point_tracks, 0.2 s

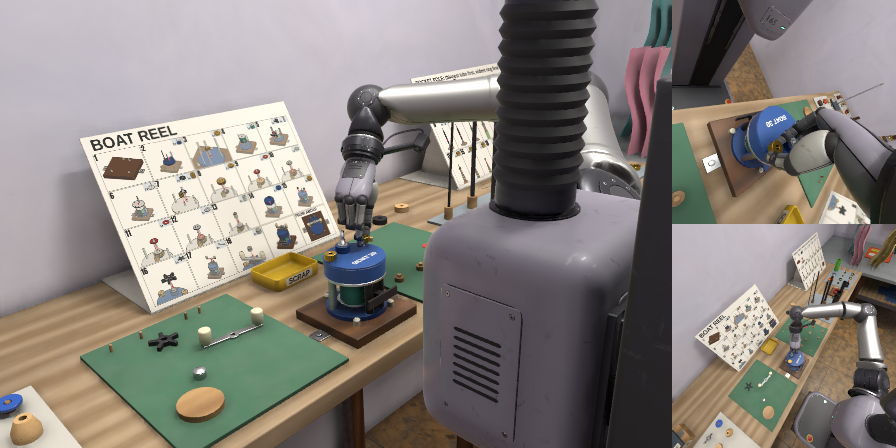R 40 18 861, 5 94 35, -35 34 -87, 6, tips 13 27 104, 13 52 105, 6 38 53, -9 35 48. Base. Camera 429, -5 -94 -35
0: (358.3, 157.1, 0.819)
1: (364.1, 232.1, 0.872)
2: (358.9, 238.2, 0.850)
3: (0.013, 0.027, 0.104)
4: (0.013, 0.052, 0.105)
5: (0.006, 0.038, 0.053)
6: (-0.009, 0.035, 0.048)
base: (0.000, 0.000, 0.000)

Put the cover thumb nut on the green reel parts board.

0: (357.8, 157.7, 0.819)
1: (359.5, 233.4, 0.870)
2: (362.8, 238.1, 0.851)
3: (0.014, 0.038, 0.101)
4: (0.015, 0.040, 0.101)
